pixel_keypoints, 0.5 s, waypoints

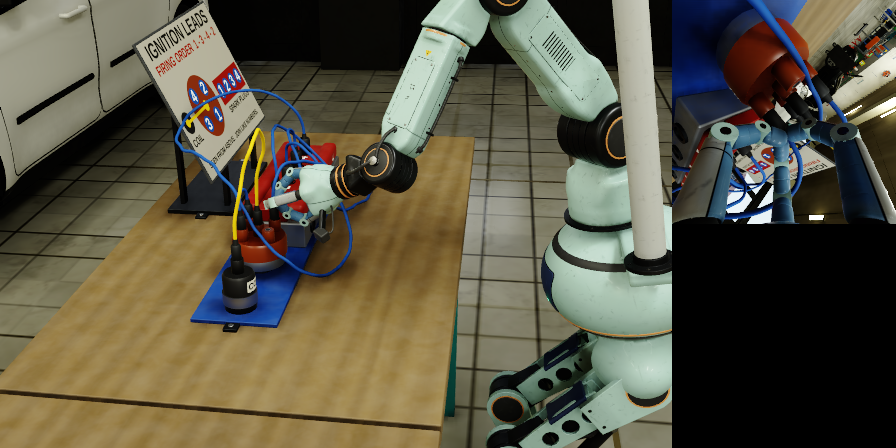R -113 -37 1620, -80 22 56, -51 -75 -42, 1, tips 0 -5 128, 8 5 134, -10 2 135. Base. Camera 770, -3 -91 -42

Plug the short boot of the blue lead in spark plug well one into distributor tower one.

R489446501439475500435466502t500505496i482488484m521492483 B500500500
